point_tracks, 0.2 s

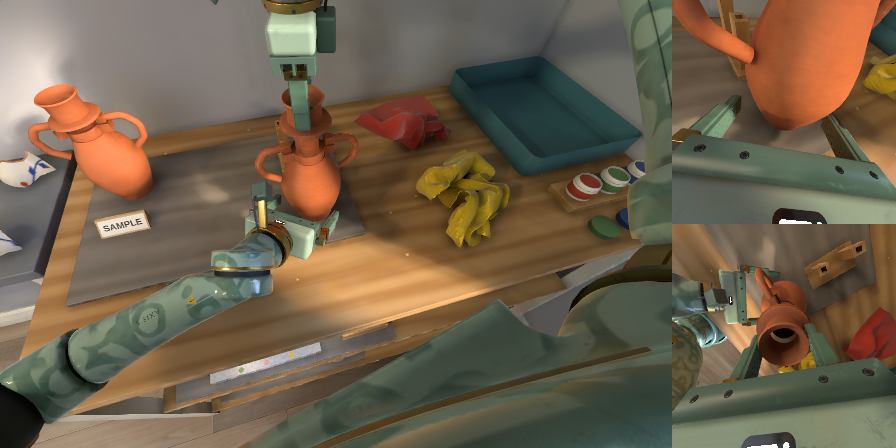R -45 -165 399, 0 55 83, -1 -83 55, 56. L -61 -29 552, 30 -44 85, 94 28 -18, 110. Base. Camera 490, 0 -55 -84
0: (291.8, 2.4, 0.299)
1: (301.1, 122.6, 0.378)
2: (304.0, 89.5, 0.420)
10: (274.1, 238.2, 0.450)
11: (335.3, 217.4, 0.540)
12: (273.4, 199.2, 0.564)
base: (0.000, 0.000, 0.000)

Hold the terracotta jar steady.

0: (292.0, 8.6, 0.303)
1: (301.4, 123.6, 0.385)
2: (303.8, 94.8, 0.422)
10: (276.3, 236.0, 0.454)
11: (337.0, 216.0, 0.543)
12: (275.7, 197.7, 0.568)
